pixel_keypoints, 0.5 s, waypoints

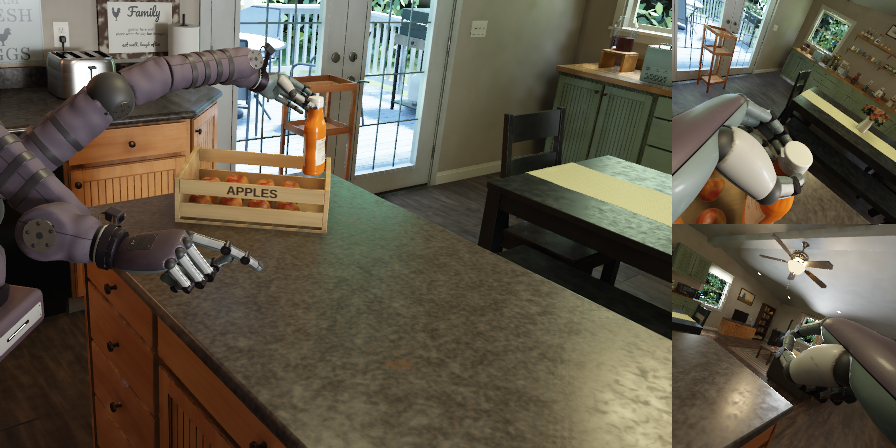R -177 100 1020, 64 67 38, 76 -46 -46, 0, tips 35 88 105, 29 118 140, 5 32 67, -9 30 61, -22 31 56. L -60 -318 1813, 84 52 18, -4 38 -92, 32, tips 15 -17 139, 21 -64 141, 4 -63 141, -12 -59 136, -27 -59 121. Camera 766, 9 -92 -39

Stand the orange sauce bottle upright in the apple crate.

R321519500t500500500i501499500m500500500r500500500l500500500 L443288527481324544479319535t504470492i499520493m500508497r500503499
